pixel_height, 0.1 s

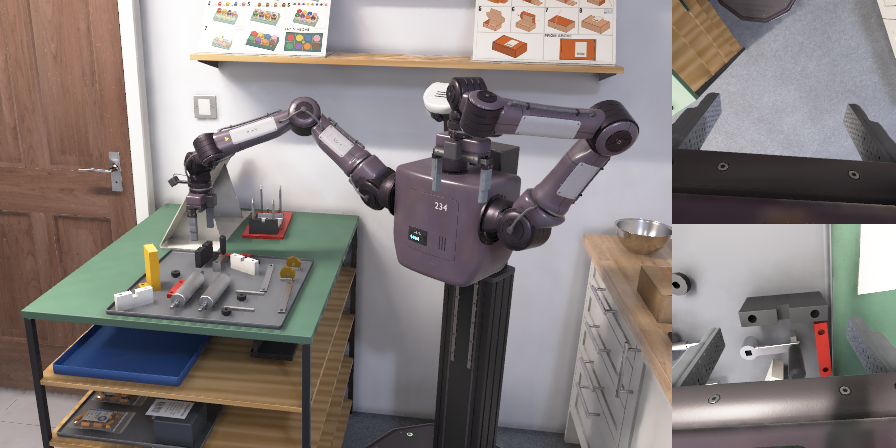R -390 673 1878, 0 100 0, 21 0 98, 110. L 272 395 1376, 0 100 0, 70 0 -72, 110. Base. Camera 779, 1 33 95, 100 -2 0

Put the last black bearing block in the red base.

R202230103 L458190384500500500500 B500500500
